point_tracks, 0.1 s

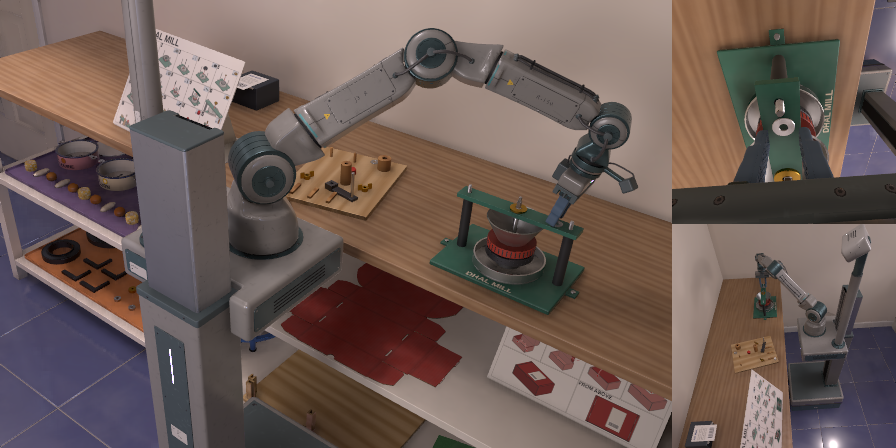R 448 -18 1483, -25 73 64, -60 40 -69, 30. Base. Camera 929, 4 -84 -53
0: (583.1, 168.3, 1.407)
1: (560.3, 209.5, 1.501)
2: (550.8, 219.2, 1.466)
base: (0.000, 0.000, 0.000)

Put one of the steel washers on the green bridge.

0: (582.2, 171.3, 1.410)
1: (559.6, 212.2, 1.504)
2: (550.1, 222.0, 1.469)
